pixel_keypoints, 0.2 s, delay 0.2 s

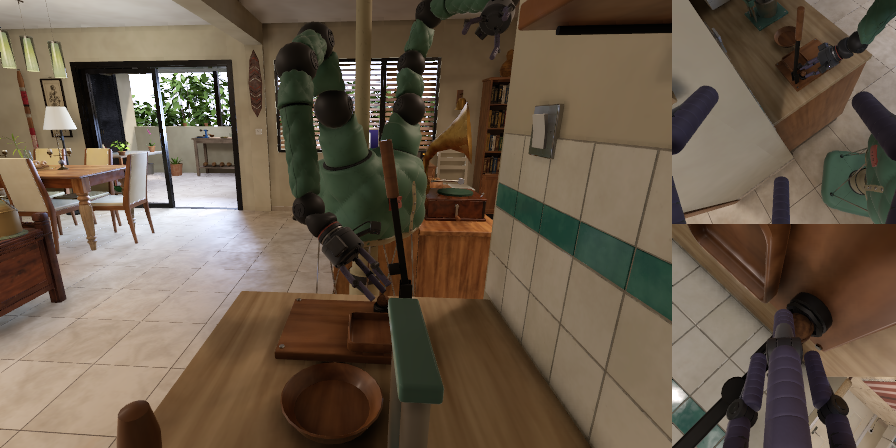R 91 136 769, 63 70 -32, -46 68 57, 39. L 388 -482 932, -45 74 -50, -89 -35 29, 102. Camera 413, 0 -96 -28

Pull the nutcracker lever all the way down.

R497474533542507513519550533 L659189501625214500673227500
